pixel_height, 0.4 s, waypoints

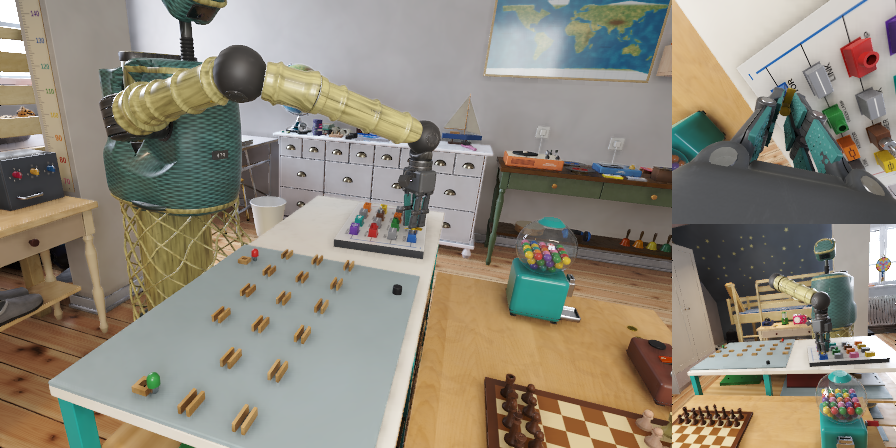R 238 358 1043, 1 100 0, -48 1 88, 15. Base. Camera 441, 2 34 94, 100 -5 0

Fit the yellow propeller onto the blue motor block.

R413219084501500500508 B500500500
